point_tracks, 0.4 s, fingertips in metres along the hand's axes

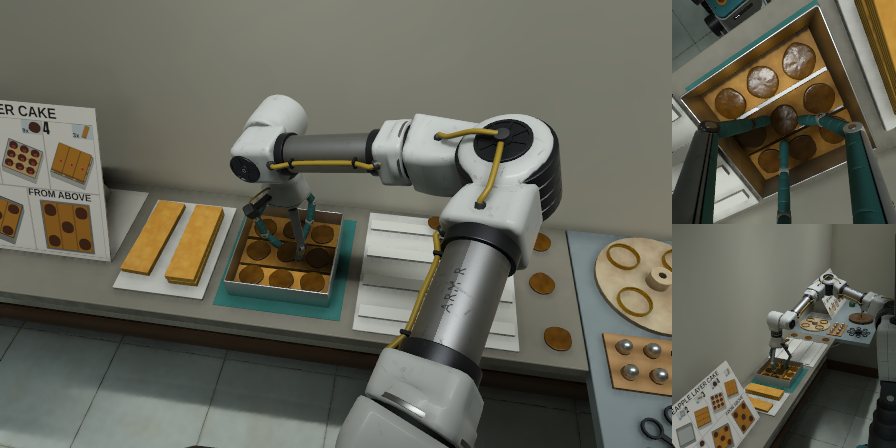R -83 42 982, 2 65 76, -36 -70 61, 43, tips 0 -30 199, 26 15 199, -21 12 198. Base. Camera 1610, -2 -64 -77
0: (286.8, 202.5, 0.891)
1: (297.7, 256.2, 0.962)
2: (287.8, 232.6, 1.001)
3 thumb: (0.000, -0.030, 0.199)
4 index: (0.026, 0.015, 0.199)
5 middle: (-0.021, 0.012, 0.198)
base: (0.000, 0.000, 0.000)

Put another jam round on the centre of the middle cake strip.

0: (286.9, 202.9, 0.891)
1: (298.3, 257.7, 0.961)
2: (287.3, 231.5, 1.004)
3 thumb: (0.000, -0.034, 0.199)
4 index: (0.029, 0.017, 0.199)
5 middle: (-0.025, 0.015, 0.198)
